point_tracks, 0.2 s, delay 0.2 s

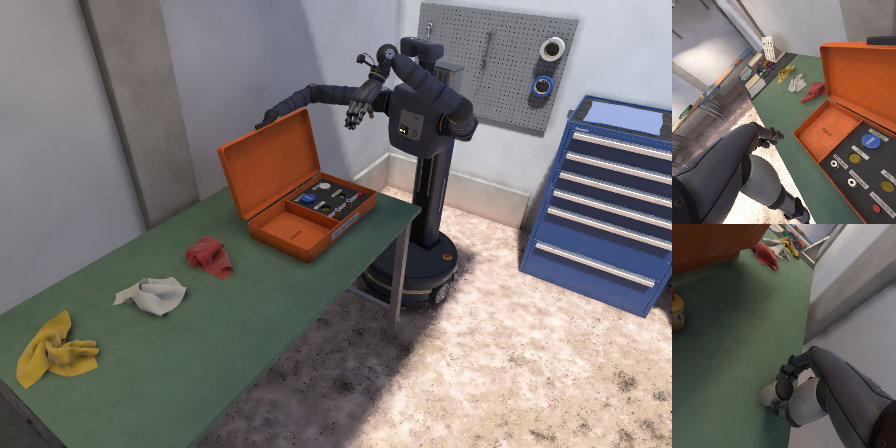R -338 -264 2012, -1 81 58, -64 44 -63, 24, tips 15 28 124, 23 67 126, 6 67 125, -10 40 60, -21 40 55. L 82 -355 1513, -1 81 58, 71 -40 57, 96, tips 15 12 123, 21 -106 124, 4 -106 125, -13 -107 122, -28 -104 102. Base. Camera 1803, 1 -82 -58
0: (257.9, 140.1, 1.942)
1: (264.0, 162.8, 2.026)
2: (256.7, 166.3, 1.998)
3: (0.015, 0.028, 0.124)
4: (0.023, 0.067, 0.126)
5: (0.006, 0.067, 0.125)
6: (-0.010, 0.040, 0.060)
7: (-0.021, 0.040, 0.055)
10: (360.5, 83.6, 1.443)
11: (370.5, 114.3, 1.546)
12: (347.2, 123.5, 1.480)
13: (0.015, 0.012, 0.123)
14: (0.021, -0.106, 0.124)
15: (0.004, -0.106, 0.125)
16: (-0.013, -0.107, 0.122)
17: (-0.028, -0.104, 0.102)
base: (0.000, 0.000, 0.000)

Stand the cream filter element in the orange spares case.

0: (258.5, 133.8, 1.930)
1: (263.4, 157.5, 2.009)
2: (258.5, 159.8, 1.990)
3: (0.016, 0.040, 0.122)
4: (0.023, 0.061, 0.124)
5: (0.006, 0.062, 0.123)
6: (-0.010, 0.041, 0.058)
7: (-0.021, 0.041, 0.053)
base: (0.000, 0.000, -0.001)
